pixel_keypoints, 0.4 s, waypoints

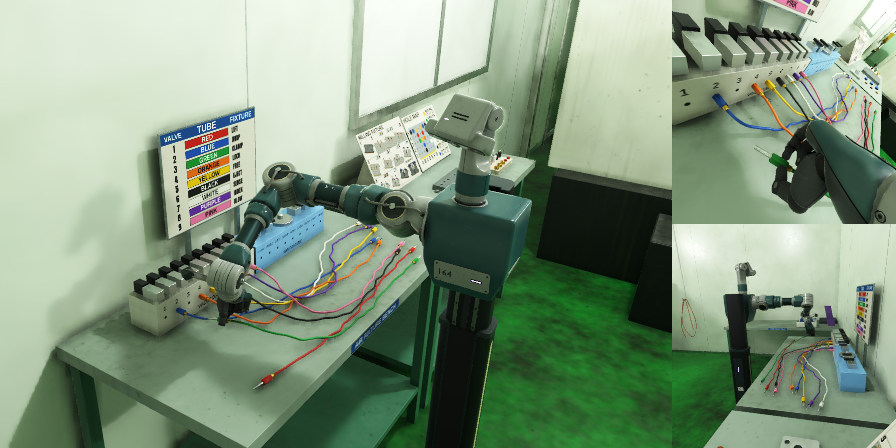R -291 260 1584, -16 91 38, 16 -36 92, 3, tips 18 33 107, 18 57 108, 7 45 62, -10 43 56, -22 42 51. Base. Camera 979, 4 -91 -42

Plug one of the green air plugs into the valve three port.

R386574540380630544384627538t502518489i504484490m500500500r500500500l500500500 B500500500
